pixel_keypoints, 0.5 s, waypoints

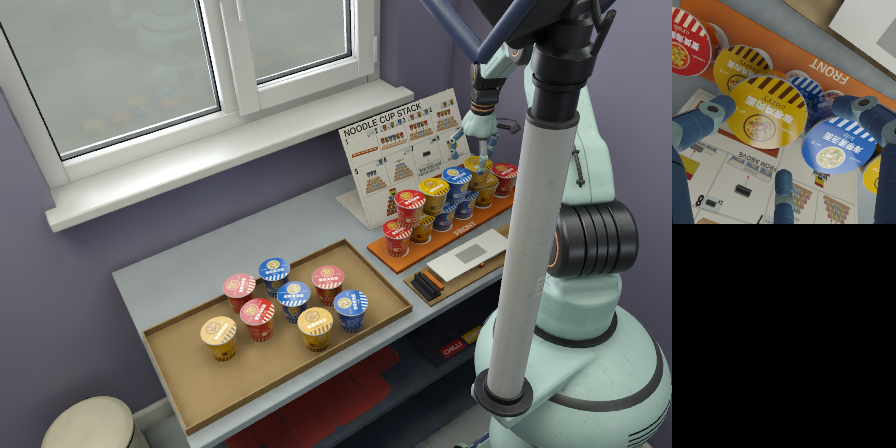R 381 -178 1457, 5 76 65, -84 39 -39, 91, tips 0 -54 147, 46 27 147, -46 26 147. Base. Camera 1014, -4 -76 -65

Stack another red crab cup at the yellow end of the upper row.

R588380426605431428565450432t500500500i500500500m500500500
